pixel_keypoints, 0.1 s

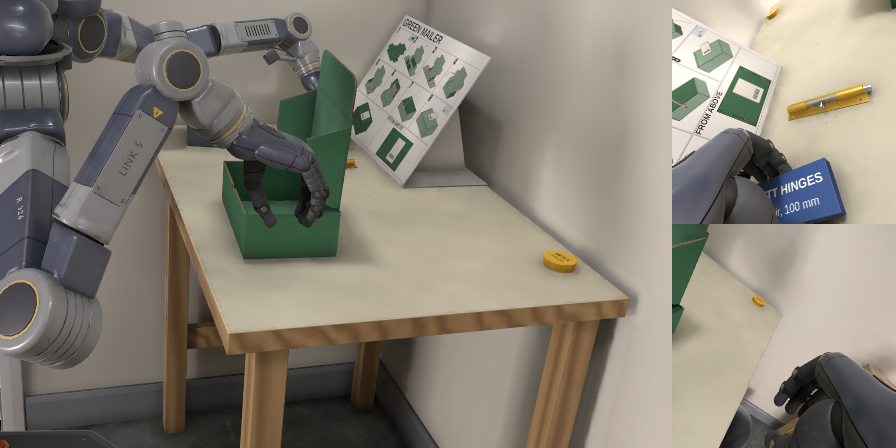R -63 -13 1065, 7 89 44, 95 -19 24, 25, tips 15 27 124, 21 66 125, 4 66 125, -13 67 122, -28 69 109. L -34 -192 1858, -10 91 40, -80 -31 51, 49, tips 16 -12 125, 21 -74 125, 4 -78 125, -12 -83 122, -28 -90 109. Base. Camera 1389, 9 -91 -40

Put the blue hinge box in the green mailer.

R440349499432488500466478500t500500500i500500500r500500500l500500500 L487274490472350488492359493t500480497i500513497m500506499r500501500l500500500 B500500500
